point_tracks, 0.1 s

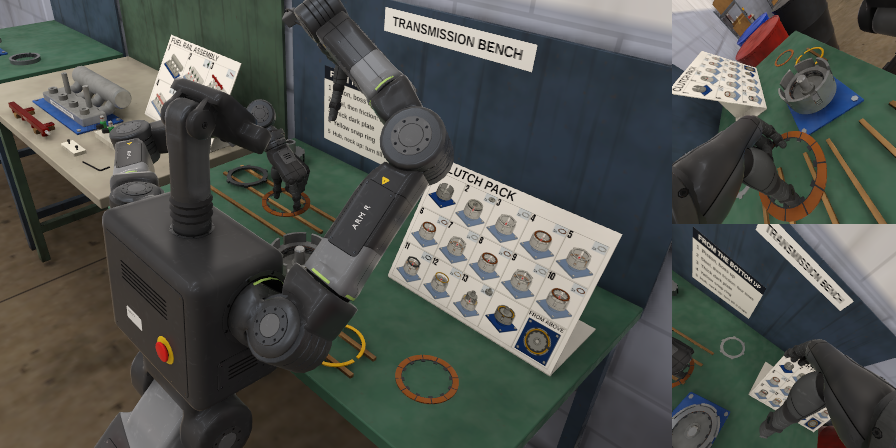R 37 -230 1159, -2 84 54, 72 -36 59, 96, tips 15 -12 123, 21 106 124, 4 106 125, -13 107 122, -28 104 102. L -119 -52 1452, -2 83 55, -72 -40 57, 48, tips 6 4 124, 15 -77 127, 5 -40 64, -10 -38 59, -21 -38 54. Base. Camera 1713, 2 -84 -55
0: (356.1, 45.1, 1.094)
1: (332.3, 113.8, 1.125)
2: (373.8, 99.3, 1.193)
3: (0.015, -0.012, 0.123)
4: (0.021, 0.106, 0.124)
5: (0.004, 0.106, 0.125)
6: (-0.013, 0.107, 0.122)
7: (-0.028, 0.104, 0.102)
10: (285.3, 158.6, 1.385)
11: (277.6, 197.0, 1.471)
12: (296.0, 207.4, 1.432)
13: (0.006, 0.004, 0.124)
14: (0.015, -0.077, 0.127)
15: (0.005, -0.040, 0.064)
16: (-0.010, -0.038, 0.059)
17: (-0.021, -0.038, 0.054)
base: (0.000, 0.000, 0.000)

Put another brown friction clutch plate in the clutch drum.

0: (356.0, 45.0, 1.094)
1: (332.2, 113.7, 1.124)
2: (373.8, 99.2, 1.193)
10: (288.4, 163.6, 1.332)
11: (276.2, 199.7, 1.432)
12: (304.4, 218.0, 1.365)
13: (0.004, 0.032, 0.111)
14: (0.015, -0.103, 0.123)
16: (-0.010, -0.038, 0.058)
